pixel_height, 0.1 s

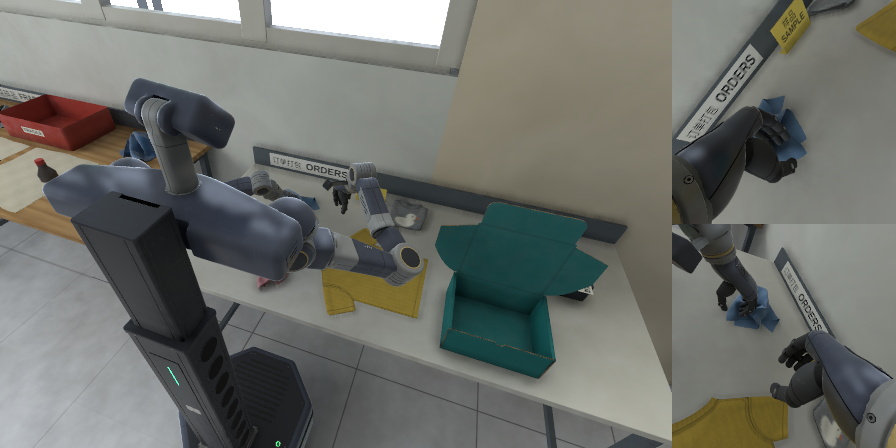R 45 770 970, 0 100 0, -36 0 93, 34, tips 15 22 124, 21 71 125, 4 72 125, -13 72 122, -28 74 109. L -148 889 1050, -1 100 -1, -64 -1 -77, 30, tips 15 -24 124, 21 -69 125, 4 -69 125, -12 -70 122, -28 -72 109. Base. Camera 923, 2 66 75, 100 -4 0

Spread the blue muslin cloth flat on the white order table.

R340206153t500500500i500501500m500500500r500500500l500499500 L290217024500500500499t500500501i500500500m500500500r500500500l500500500 B500500500
